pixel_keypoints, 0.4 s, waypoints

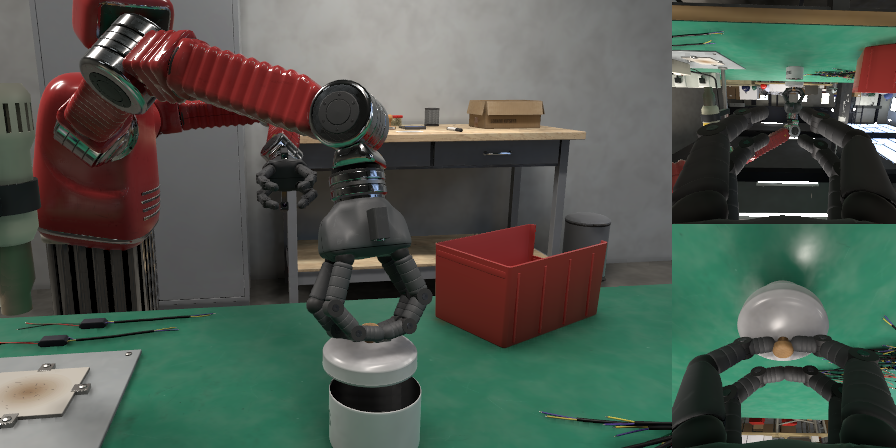R 42 123 586, 11 99 -10, 94 -8 32, 14, tips 18 -15 130, 18 14 130, -18 6 130, -18 -6 130. L -90 -54 1066, 14 43 -89, 99 -4 13, 34, tips 18 25 147, 18 -25 147, -18 -25 147, -18 25 147. Camera 366, 0 -97 -23

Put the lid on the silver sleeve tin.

R533528471537709472556704464t500504498i500493497m500494497r500506497 L448422500464455500438456500t500500500i500500500m500500500r500501501
